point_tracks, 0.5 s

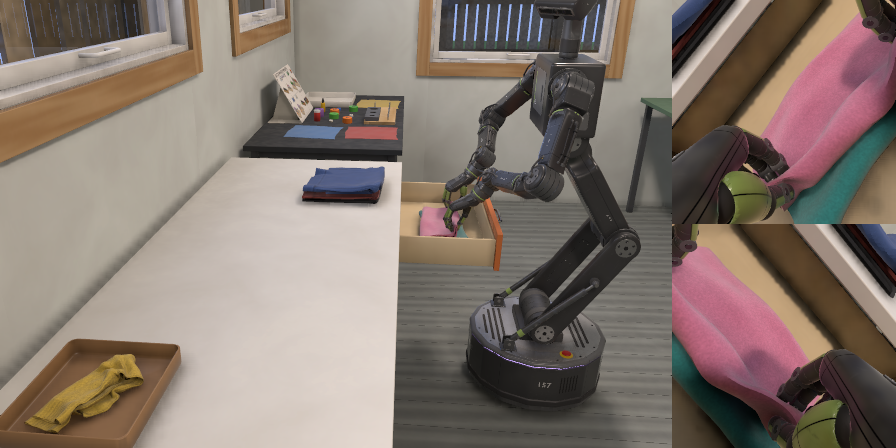R 463 -66 2341, -1 90 43, -99 4 -11, 3, tips 18 44 121, 22 64 126, 4 60 126, -13 55 122, -27 56 109. L 441 13 2147, -3 95 33, 92 15 -37, 3, tips 15 -54 122, 21 -73 125, 3 -72 125, -13 -67 122, -28 -68 109. Base. Camera 1534, 0 -93 -38
0: (456.5, 177.5, 2.289)
1: (456.2, 206.1, 2.342)
2: (450.5, 206.3, 2.339)
3: (0.018, 0.044, 0.121)
4: (0.022, 0.064, 0.126)
5: (0.004, 0.060, 0.126)
6: (-0.013, 0.055, 0.122)
7: (-0.027, 0.056, 0.109)
10: (461.2, 194.4, 2.108)
11: (461.2, 227.0, 2.143)
12: (454.8, 226.0, 2.151)
13: (0.015, -0.054, 0.122)
14: (0.021, -0.073, 0.125)
15: (0.003, -0.072, 0.125)
16: (-0.013, -0.067, 0.122)
17: (-0.028, -0.068, 0.109)
base: (0.000, 0.000, 0.000)

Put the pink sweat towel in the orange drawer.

0: (457.3, 178.3, 2.290)
1: (456.8, 206.8, 2.343)
2: (451.8, 207.0, 2.341)
3: (0.018, 0.052, 0.117)
4: (0.021, 0.055, 0.123)
5: (0.004, 0.057, 0.123)
6: (-0.013, 0.063, 0.123)
7: (-0.029, 0.064, 0.110)
10: (462.1, 195.1, 2.109)
11: (462.0, 227.6, 2.144)
12: (456.5, 226.8, 2.152)
13: (0.017, -0.061, 0.117)
14: (0.021, -0.062, 0.123)
15: (0.004, -0.067, 0.123)
16: (-0.013, -0.072, 0.122)
17: (-0.028, -0.073, 0.110)
